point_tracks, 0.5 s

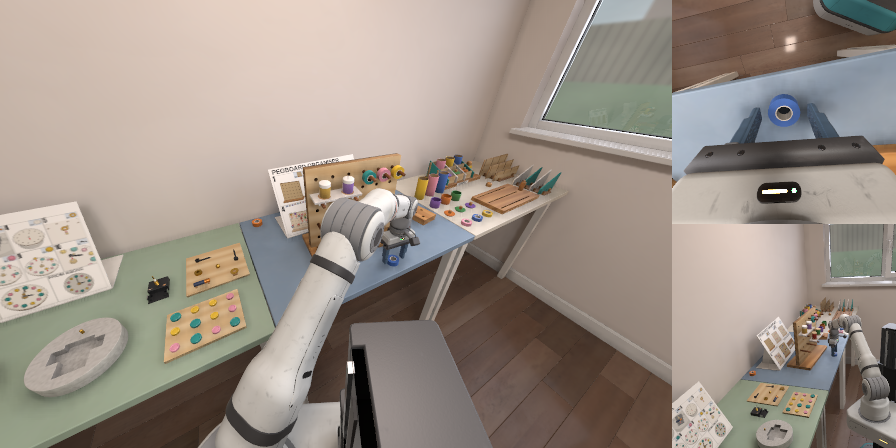R 218 127 848, -1 82 57, -92 22 -33, 66. Base. Head -93 35. Camera 616, 0 -82 -57
0: (397.8, 231.0, 0.780)
1: (402.0, 253.4, 0.862)
2: (382.9, 259.6, 0.834)
base: (0.000, 0.000, 0.000)
head: (-1.618, 0.612)

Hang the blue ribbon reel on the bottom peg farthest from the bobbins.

0: (397.5, 233.2, 0.785)
1: (401.6, 255.2, 0.868)
2: (382.7, 261.4, 0.839)
